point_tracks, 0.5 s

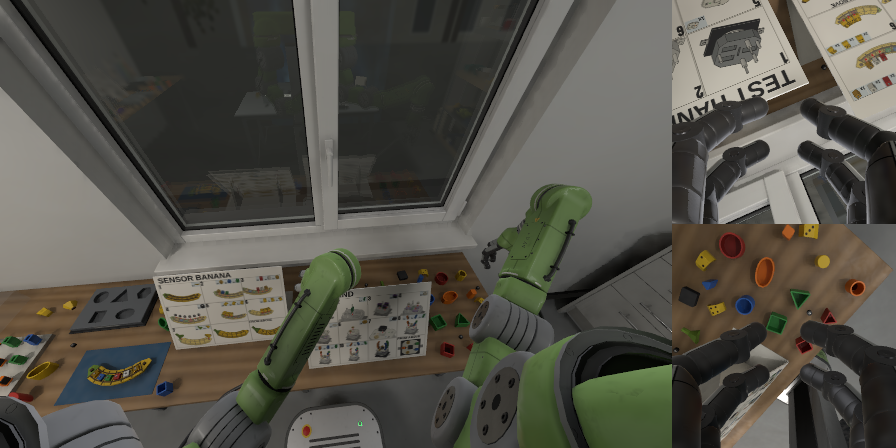R 484 126 670, 0 68 73, 67 54 -50, 23, tips 18 -20 147, 18 20 147, -18 20 147, -18 -20 147. L -61 183 638, -24 37 90, -93 -34 -11, 22, tips 18 19 147, 18 -19 147, -18 -19 146, -18 19 147. Base. Camera 920, 0 -69 -73
0: (521.2, 240.1, 0.583)
1: (489.4, 260.7, 0.681)
2: (504.5, 269.9, 0.659)
3: (0.018, -0.020, 0.147)
4: (0.018, 0.020, 0.147)
5: (-0.018, 0.020, 0.147)
6: (-0.018, -0.020, 0.147)
10: (321.1, 281.3, 0.531)
11: (306.5, 284.8, 0.636)
12: (320.5, 289.3, 0.641)
13: (0.018, 0.019, 0.147)
14: (0.018, -0.019, 0.147)
15: (-0.018, -0.019, 0.146)
16: (-0.018, 0.019, 0.147)
base: (0.000, 0.000, 0.000)

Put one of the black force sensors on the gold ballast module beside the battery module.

0: (521.0, 240.0, 0.582)
1: (489.3, 260.7, 0.681)
2: (504.3, 269.9, 0.659)
10: (320.8, 281.4, 0.531)
11: (306.2, 284.8, 0.636)
12: (320.2, 289.4, 0.641)
13: (0.018, 0.019, 0.146)
base: (0.005, -0.026, -0.001)
